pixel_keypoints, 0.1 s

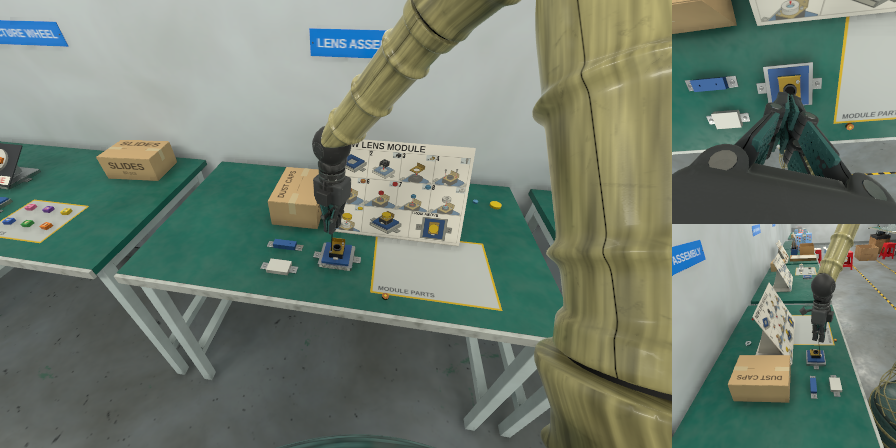R -9 -1 807, 0 76 66, 85 34 -40, 2. Base. Camera 666, 0 -76 -65

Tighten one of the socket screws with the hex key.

R496445498495498498498502497 B500500500
